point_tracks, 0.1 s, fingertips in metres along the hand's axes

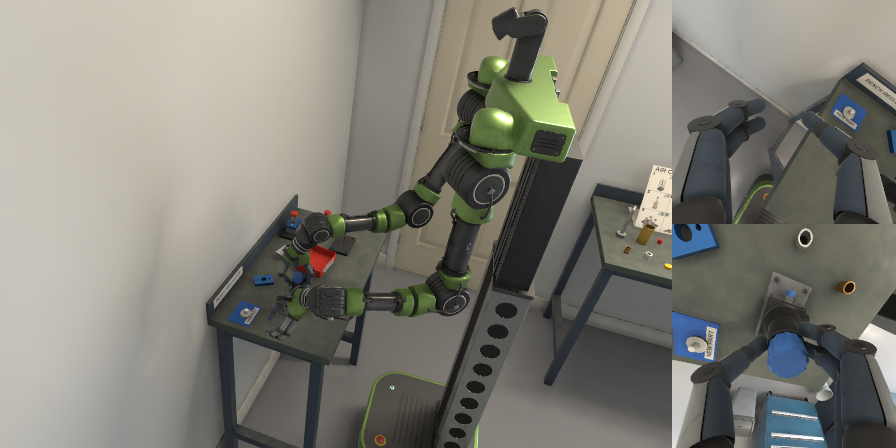R -132 197 1657, -2 81 58, 99 -5 10, 32, tips 0 -25 144, 12 25 146, -12 23 146. L -183 288 1396, -71 60 37, -19 -67 72, 40, tips 0 29 145, 12 -28 147, -12 -28 147. Base. Camera 2094, 9 -81 -57
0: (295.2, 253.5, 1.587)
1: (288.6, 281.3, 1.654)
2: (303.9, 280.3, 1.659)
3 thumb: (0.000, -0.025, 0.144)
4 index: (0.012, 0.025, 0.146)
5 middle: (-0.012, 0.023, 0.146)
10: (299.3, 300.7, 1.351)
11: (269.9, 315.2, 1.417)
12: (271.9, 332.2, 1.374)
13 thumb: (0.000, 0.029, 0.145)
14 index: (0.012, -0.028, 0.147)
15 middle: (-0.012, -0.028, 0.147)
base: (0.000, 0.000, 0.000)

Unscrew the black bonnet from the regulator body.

0: (295.1, 253.2, 1.588)
1: (288.2, 280.3, 1.659)
2: (304.3, 281.4, 1.655)
3 thumb: (0.000, -0.028, 0.144)
4 index: (0.012, 0.027, 0.146)
5 middle: (-0.012, 0.025, 0.146)
10: (299.3, 300.8, 1.351)
11: (269.9, 315.2, 1.417)
12: (271.9, 332.2, 1.374)
14 index: (0.012, -0.028, 0.146)
15 middle: (-0.012, -0.028, 0.146)
